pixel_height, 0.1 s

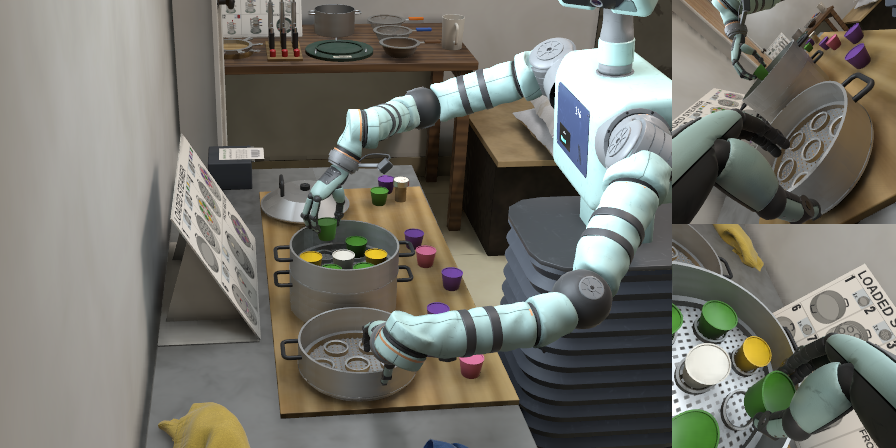R -10 833 1685, 1 100 1, -82 1 -57, 34, tips 13 14 104, 18 60 105, 3 60 105. L 83 901 1310, -9 95 30, 27 31 -91, 56, tips 12 -5 105, 18 -73 106, 4 -74 106. Base. Camera 999, 1 44 90, 100 -1 0

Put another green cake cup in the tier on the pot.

R324233145499500501485t501516497i499491498m500494498 L378361098500500500501t500500500i500501500m500500500
